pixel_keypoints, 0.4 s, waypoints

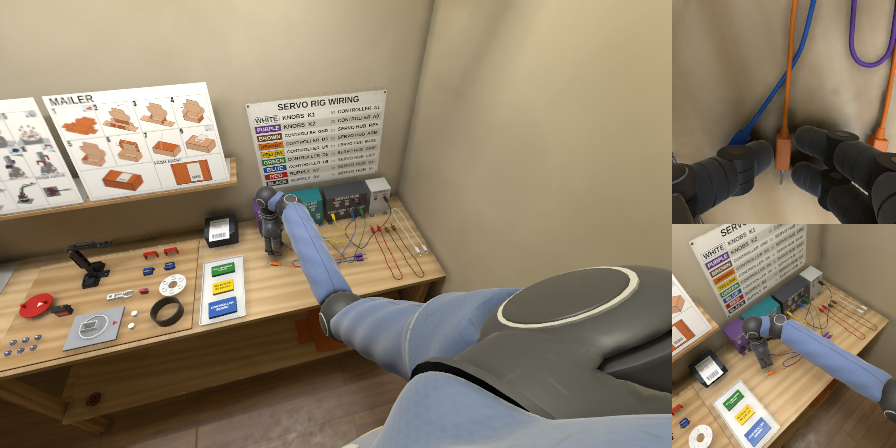R -237 93 1205, -1 70 71, -8 71 -70, 14, tips 0 -20 176, 15 17 177, -15 17 178. Base. Head -34 45. Camera 944, 0 -70 -71

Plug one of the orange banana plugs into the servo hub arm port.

R438503503443527506440541499t500501500i500499501m500500500 E501500
